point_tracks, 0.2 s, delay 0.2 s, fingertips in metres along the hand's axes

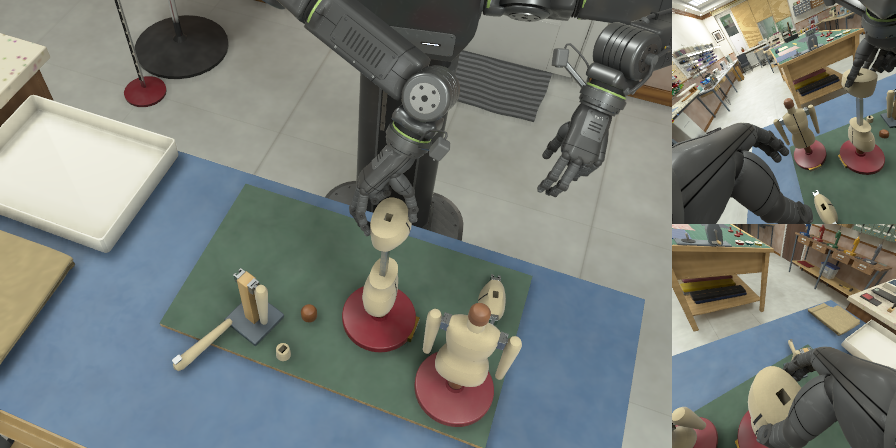R 80 -5 1019, 25 82 52, -97 22 12, 54, tips 13 7 105, 20 75 106, 6 72 105, -9 35 47, -18 35 43. L 325 -82 1049, -30 51 81, 20 -79 58, 58, tips 13 -4 105, 20 -74 106, 6 -74 105, -8 -34 55, -18 -33 50. Base. Camera 1149, 0 -58 -81
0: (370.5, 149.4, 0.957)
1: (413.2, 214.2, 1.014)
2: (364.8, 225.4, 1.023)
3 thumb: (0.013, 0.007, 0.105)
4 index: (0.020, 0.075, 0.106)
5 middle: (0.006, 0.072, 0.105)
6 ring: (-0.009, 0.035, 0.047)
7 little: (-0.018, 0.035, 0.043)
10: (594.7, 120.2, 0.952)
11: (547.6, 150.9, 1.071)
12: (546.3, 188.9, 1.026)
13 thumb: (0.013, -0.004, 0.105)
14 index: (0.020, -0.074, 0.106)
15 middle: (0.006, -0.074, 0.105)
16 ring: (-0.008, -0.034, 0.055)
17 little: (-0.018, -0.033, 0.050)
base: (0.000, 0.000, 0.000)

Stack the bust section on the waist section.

0: (369.7, 155.3, 0.967)
1: (407.4, 220.2, 1.025)
2: (369.2, 228.9, 1.032)
3 thumb: (0.014, 0.024, 0.103)
4 index: (0.019, 0.065, 0.106)
5 middle: (0.005, 0.061, 0.103)
10: (594.7, 120.2, 0.952)
11: (547.6, 150.8, 1.071)
12: (546.3, 188.8, 1.026)
17 little: (-0.018, -0.033, 0.049)
